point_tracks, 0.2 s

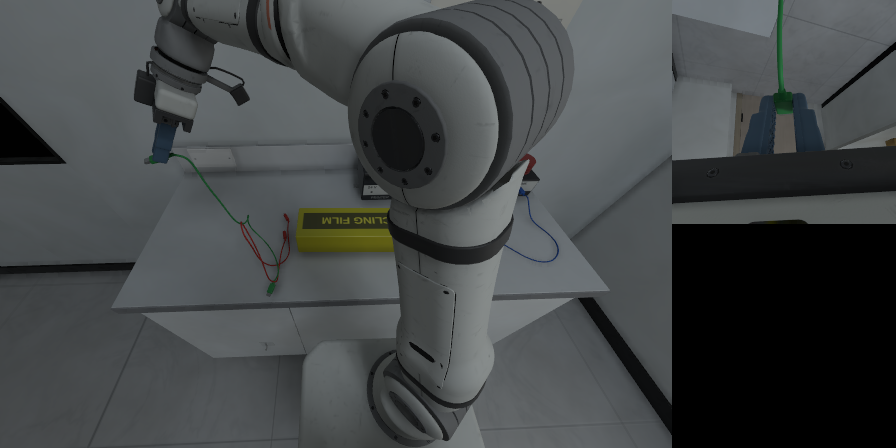R -298 -124 426, -52 72 46, 45 69 -57, 15. Base. Head -1 50. Camera 1467, 0 -64 -77
0: (175.5, 81.3, 0.371)
1: (159.2, 145.2, 0.436)
2: (160.2, 155.9, 0.416)
base: (0.000, 0.000, 0.000)
head: (-0.025, 0.874)

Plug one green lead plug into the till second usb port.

0: (165.3, 39.7, 0.329)
1: (150.7, 115.3, 0.399)
2: (148.4, 123.8, 0.382)
